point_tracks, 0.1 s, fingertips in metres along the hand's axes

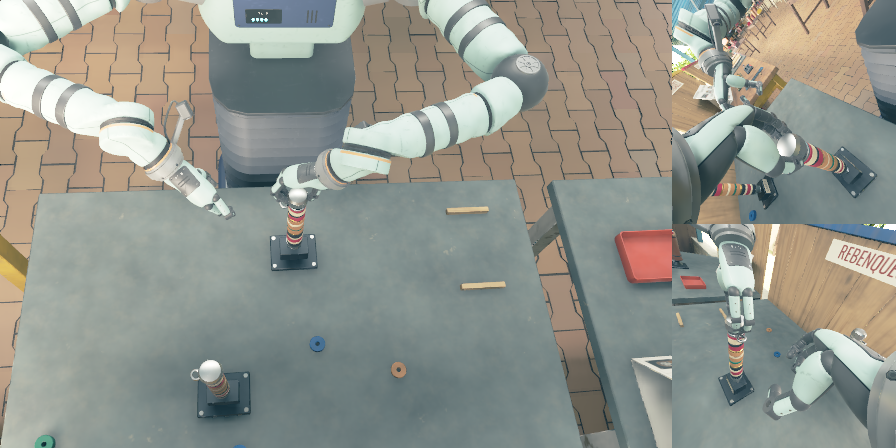R -193 -45 968, 30 16 94, 55 77 -31, 28, tips 13 11 90, 13 67 92, 5 37 63. L -65 -49 991, -9 44 90, 100 6 7, 30, tips 14 -19 104, 20 -63 105, 5 -62 105. Base. Camera 1142, 10 -43 -90
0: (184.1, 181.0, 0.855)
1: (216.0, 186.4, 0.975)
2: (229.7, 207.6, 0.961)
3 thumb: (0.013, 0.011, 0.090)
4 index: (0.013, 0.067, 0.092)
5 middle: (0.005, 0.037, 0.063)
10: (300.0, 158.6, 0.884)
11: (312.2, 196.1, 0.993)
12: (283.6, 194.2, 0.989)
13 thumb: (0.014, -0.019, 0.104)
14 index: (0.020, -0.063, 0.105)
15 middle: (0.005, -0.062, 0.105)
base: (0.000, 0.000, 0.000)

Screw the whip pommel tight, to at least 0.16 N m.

0: (184.2, 181.3, 0.855)
1: (216.0, 186.4, 0.976)
2: (229.9, 207.9, 0.960)
3 thumb: (0.012, 0.011, 0.090)
5 middle: (0.005, 0.037, 0.062)
10: (300.5, 159.9, 0.883)
11: (306.9, 200.3, 0.989)
12: (289.3, 191.2, 0.993)
13 thumb: (0.013, -0.028, 0.102)
14 index: (0.019, -0.055, 0.104)
15 middle: (0.006, -0.055, 0.103)
